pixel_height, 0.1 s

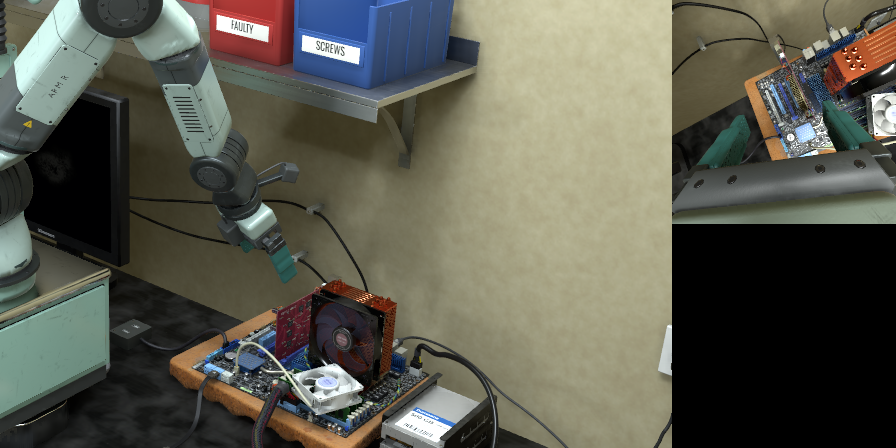R -57 739 1611, 33 86 39, 63 11 -77, 94. Camera 961, 3 39 92, 100 -7 0

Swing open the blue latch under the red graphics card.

R266263209498482498500
